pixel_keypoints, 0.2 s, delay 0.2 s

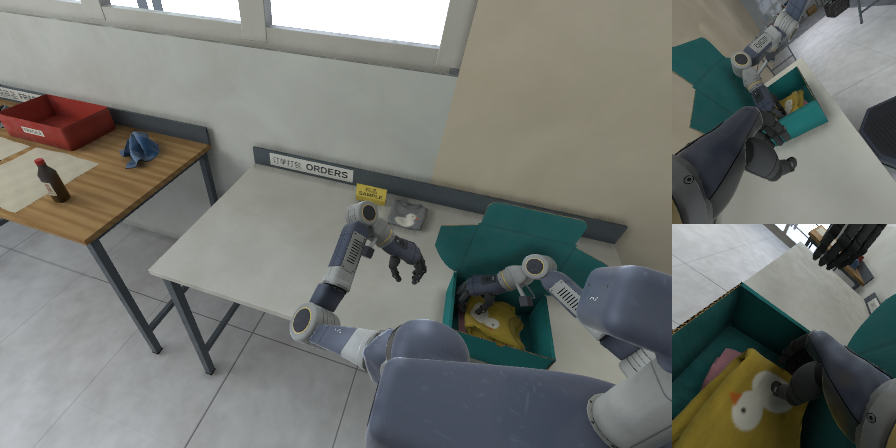R 409 257 1043, -6 79 61, -94 -24 22, 28, tips 15 25 124, 21 68 125, 4 68 126, -12 68 121, -27 71 109. L 200 154 975, 13 80 59, -97 -3 26, 27, tips 15 -26 125, 21 -68 126, 4 -68 126, -12 -69 122, -28 -70 110. Base. Camera 923, 4 -75 -66

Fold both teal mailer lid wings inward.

R649580490640624494625616492t500500500i500500500m500500500r500500500l499499500 L568531500560579501579580499t500499500i500500500m500500500r500500500l500500500 B500500500
